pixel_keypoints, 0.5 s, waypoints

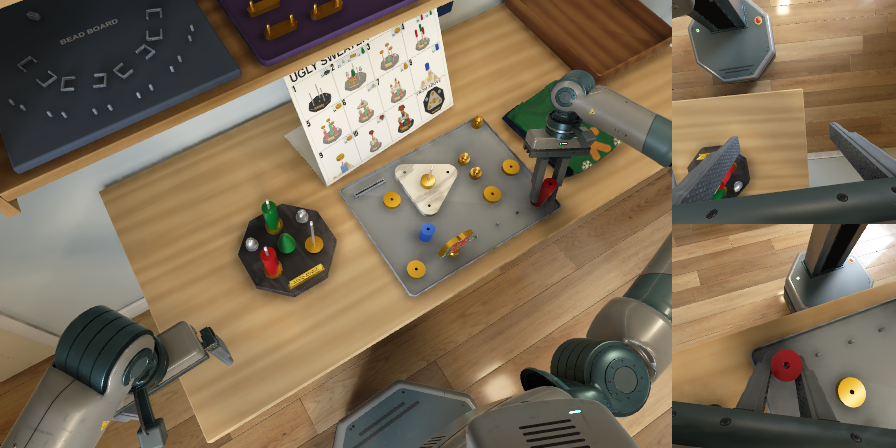R 489 -67 1144, 3 79 61, -100 4 -1, 30. L -224 234 711, 1 42 91, -84 50 -23, 128. Base. Camera 1054, -1 -42 -91

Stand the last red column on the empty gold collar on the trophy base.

R711377460702447463694447463 L320717500302779500392693500 B500499500
